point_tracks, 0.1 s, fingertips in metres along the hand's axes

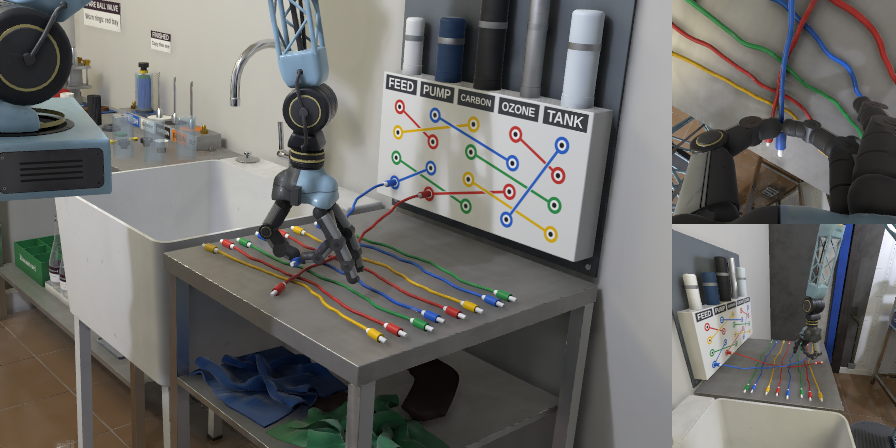R -63 65 1568, -7 95 31, 97 14 -22, 0, tips 0 -15 158, 30 98 174, 0 7 160, -30 103 173. Base. Camera 1436, 5 -95 -30
0: (304.1, 195.2, 1.531)
1: (294.7, 258.5, 1.570)
2: (305.4, 260.2, 1.566)
3 thumb: (0.000, -0.015, 0.158)
4 index: (0.030, 0.098, 0.174)
5 middle: (0.000, 0.007, 0.160)
6 ring: (-0.030, 0.103, 0.173)
base: (0.000, 0.000, 0.000)

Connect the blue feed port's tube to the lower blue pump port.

0: (306.1, 182.2, 1.538)
1: (298.4, 246.3, 1.574)
2: (309.4, 247.3, 1.572)
3 thumb: (0.000, 0.006, 0.144)
4 index: (0.030, 0.095, 0.176)
5 middle: (0.000, -0.026, 0.133)
6 ring: (-0.030, 0.101, 0.173)
